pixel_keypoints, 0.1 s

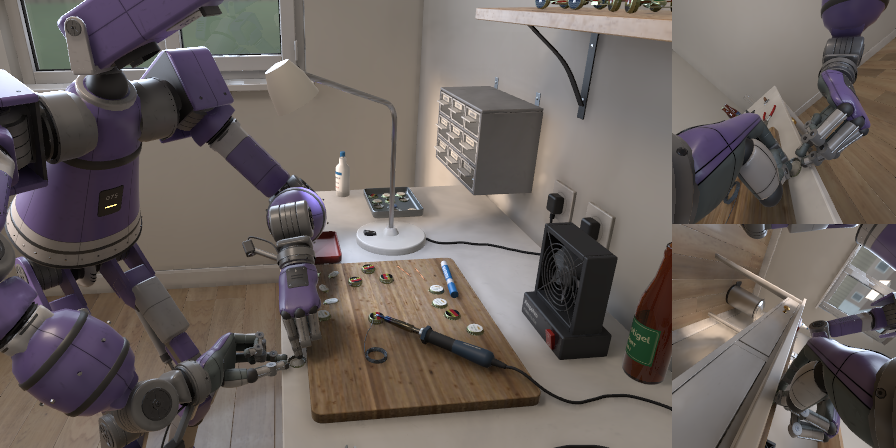R -92 225 864, 97 2 23, -21 -39 90, 0, tips 15 38 124, 16 56 126, 6 44 74, -10 40 66. L -60 208 870, 12 97 21, -9 -20 98, 0, tips 21 -44 80, 17 -48 124, 7 -44 75, -10 -40 66. Camera 1316, -1 -92 -40

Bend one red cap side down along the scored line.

R370709499446711498444697503t500499500i500500500m499500501r501499500 L453586499t500500500i500500500m500500500r500500500
